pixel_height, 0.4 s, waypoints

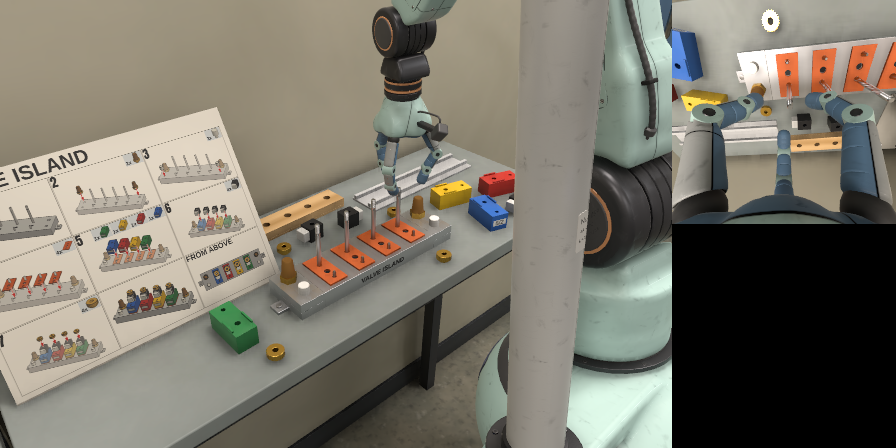R 101 456 859, 2 100 0, -100 2 -6, 55, tips 0 -35 147, 31 18 147, -31 18 147. Base. Camera 586, -2 54 84, 100 3 0

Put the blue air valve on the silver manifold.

R473172101500519502500t500500500i500500500m500500500 B500500500
